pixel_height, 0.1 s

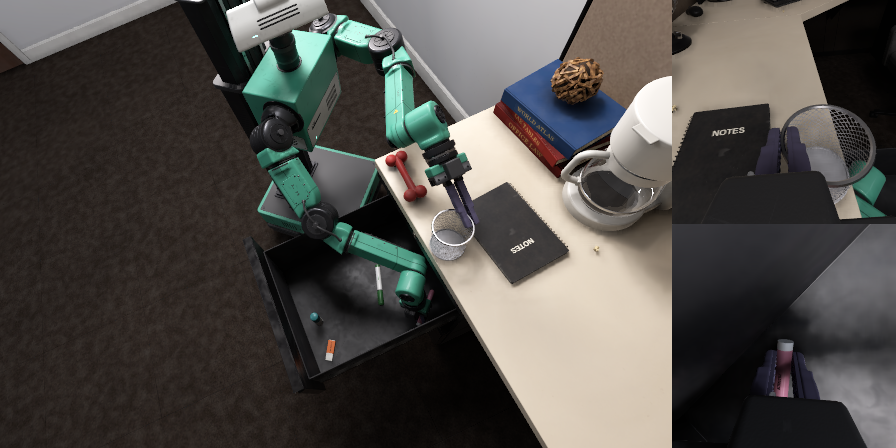R 88 1166 213, 15 97 -18, -87 22 44, 15. L 178 728 336, 35 50 -79, -91 0 -41, 6. Camera 1184, -14 89 43, 99 15 0

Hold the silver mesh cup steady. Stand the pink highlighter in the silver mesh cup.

R417318026500500500496 L469220454500500500499
